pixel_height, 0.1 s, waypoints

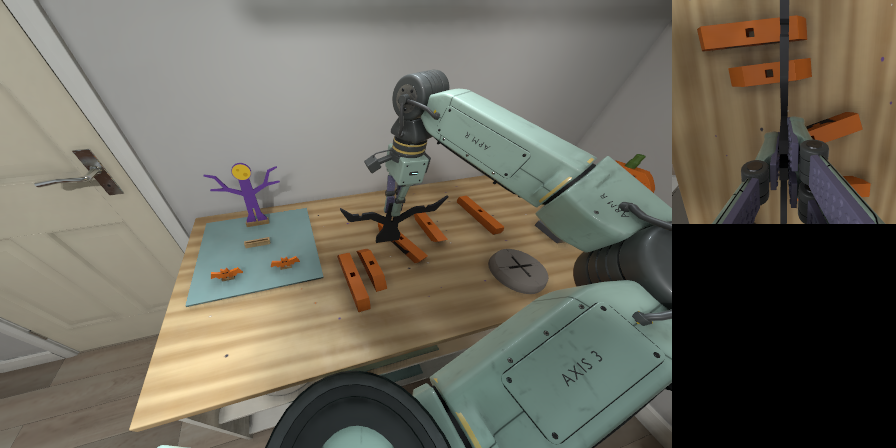R 144 345 427, 1 100 1, -18 -1 98, 5. Base. Head 12 43. Camera 550, 0 68 73, 100 0 0

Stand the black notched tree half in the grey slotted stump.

R439211203499492500495 B500500500 E501500
